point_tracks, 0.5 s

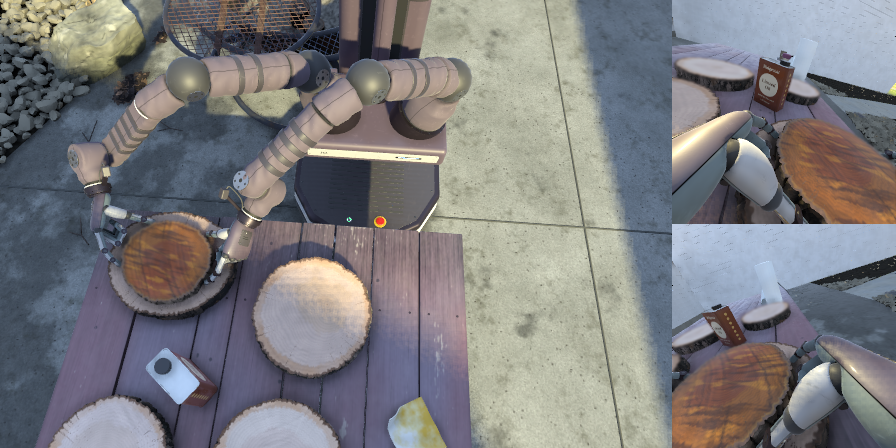R -536 44 1176, 69 59 41, -46 80 -38, 83, tips 11 -22 138, 8 117 137, 6 36 72, -9 34 64, -23 33 57. L -342 82 1159, -77 34 54, -10 -90 42, 83, tips 8 22 138, 10 -116 138, 7 -36 72, -9 -34 64, -22 -33 57. Camera 1151, 0 -42 -91
0: (94.8, 212.5, 1.127)
1: (147.8, 224.0, 1.196)
2: (123.3, 255.4, 1.157)
3: (0.011, -0.022, 0.138)
4: (0.008, 0.117, 0.137)
5: (0.006, 0.036, 0.072)
6: (-0.009, 0.034, 0.064)
7: (-0.023, 0.033, 0.057)
10: (235.3, 239.5, 1.094)
11: (206.3, 236.3, 1.180)
12: (205.4, 272.4, 1.137)
13: (0.008, 0.022, 0.138)
14: (0.010, -0.116, 0.138)
15: (0.007, -0.036, 0.072)
16: (-0.009, -0.034, 0.064)
17: (-0.022, -0.033, 0.057)

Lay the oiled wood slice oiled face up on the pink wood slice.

0: (80.1, 201.9, 1.112)
1: (134.5, 214.3, 1.181)
2: (109.6, 245.5, 1.142)
3: (0.014, -0.025, 0.137)
4: (0.015, 0.110, 0.140)
5: (0.006, 0.035, 0.079)
6: (-0.009, 0.032, 0.069)
7: (-0.023, 0.032, 0.062)
10: (248.6, 235.0, 1.073)
11: (218.0, 232.2, 1.159)
12: (217.5, 268.5, 1.115)
13: (0.014, 0.025, 0.137)
14: (0.015, -0.110, 0.140)
15: (0.007, -0.035, 0.079)
16: (-0.009, -0.032, 0.069)
17: (-0.022, -0.032, 0.062)
